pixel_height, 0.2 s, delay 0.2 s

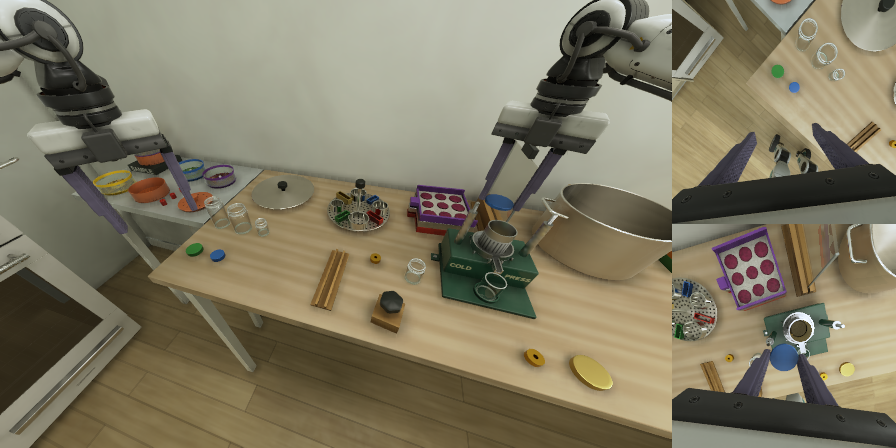R 336 261 377, 0 100 0, 78 0 -63, 51. L -332 261 326, 0 100 0, 82 0 58, 103. Base. Head 0 41. Camera 498, 0 66 75, 100 0 0

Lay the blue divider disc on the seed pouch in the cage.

R514208202501514500497 L157212237 B500500500
